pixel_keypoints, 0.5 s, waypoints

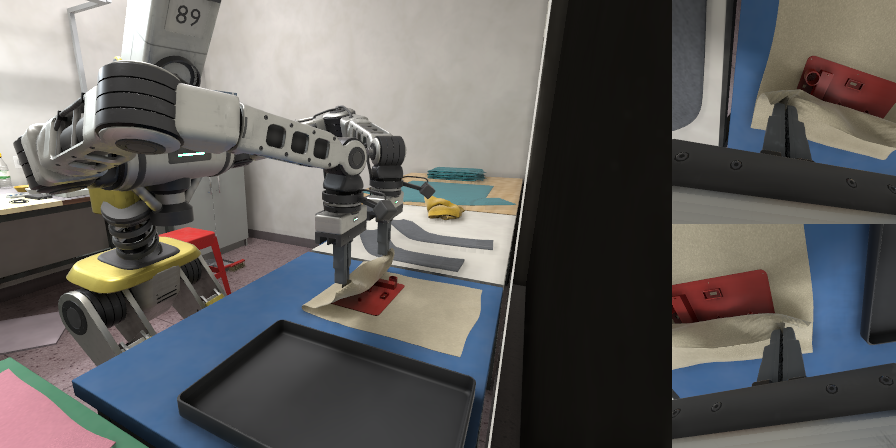R 11 92 622, 0 97 26, -44 23 -87, 1. L 104 53 765, -1 97 26, -44 23 -87, 2. Base. Camera 319, 0 -97 -26

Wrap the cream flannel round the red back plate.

R533513470532609467529616474 L572483476569566480571563473 B500500500
